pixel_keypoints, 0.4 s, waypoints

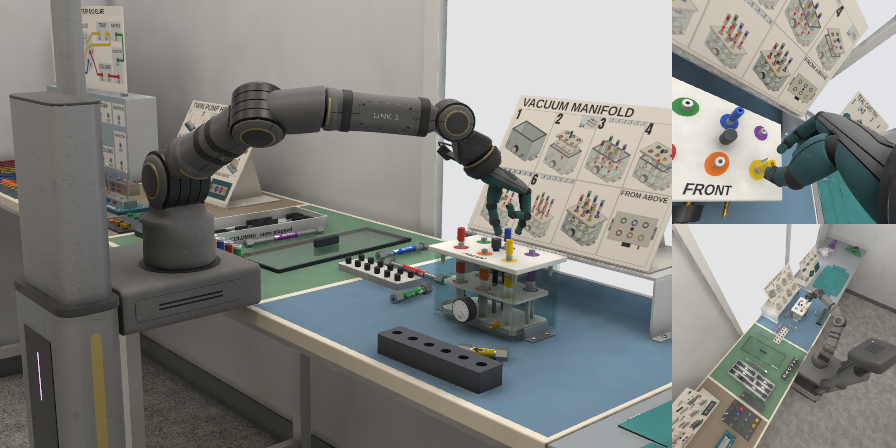R 293 8 1544, 1 97 22, 99 -4 15, 13, tips 13 22 105, 13 57 106, 5 38 60. Base. Camera 553, 0 -97 -23

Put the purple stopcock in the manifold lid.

R644368549632469547651468550t500499500i500501500m500499501 B500500500
